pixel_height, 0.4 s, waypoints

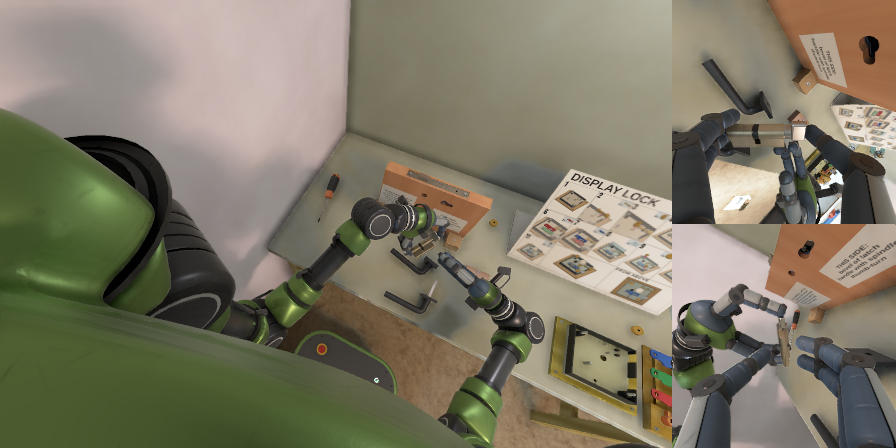R 285 676 266, -60 12 79, 45 87 21, 27, tips 0 -23 145, 12 21 146, -12 21 146. L 251 670 323, 51 86 3, 82 -50 27, 73, tips 0 30 145, 12 -55 146, -12 -64 145. Base. Camera 825, 0 88 48, 100 0 0

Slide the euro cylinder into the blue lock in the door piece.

R430248143502499500501t500500500i500500500m500500500 L428237154500500500485t500480494i500501500m500530502 B500500500
